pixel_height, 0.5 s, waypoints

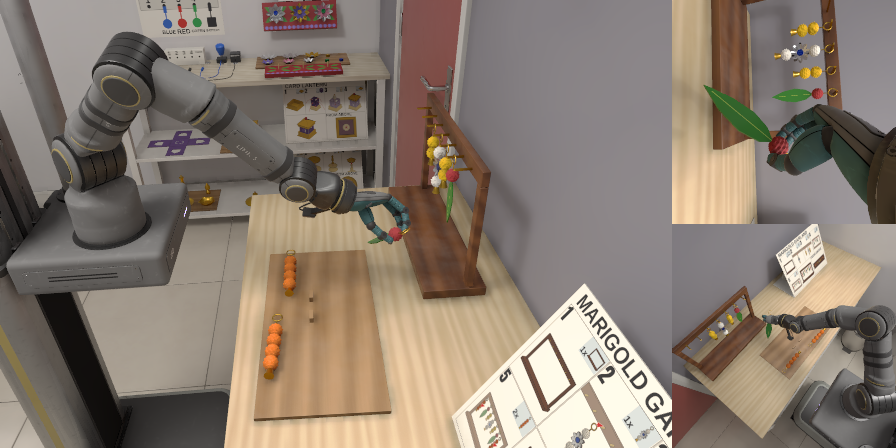R 100 547 803, 54 77 -34, 74 -25 62, 20, tips 12 24 104, 18 57 105, 3 56 104. Base. Camera 703, -1 55 84, 100 2 0

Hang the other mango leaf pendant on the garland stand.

R404171199469451455485t502513496i500489497m500497499 B500500500
